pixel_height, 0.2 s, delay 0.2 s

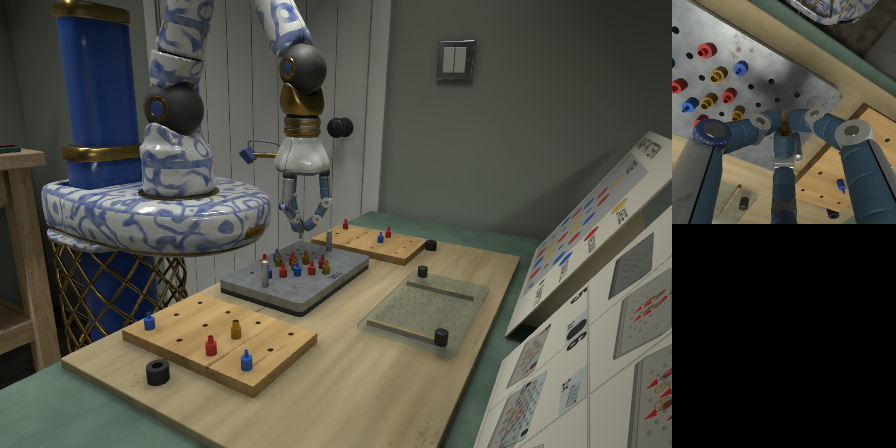R -53 212 722, 0 100 1, 49 -1 87, 7, tips 0 -11 146, 10 6 146, -10 6 146. Base. Camera 301, 1 28 96, 100 -3 0

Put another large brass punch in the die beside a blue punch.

R289239068499500500493t500510495i487493492m513493492 B500500500
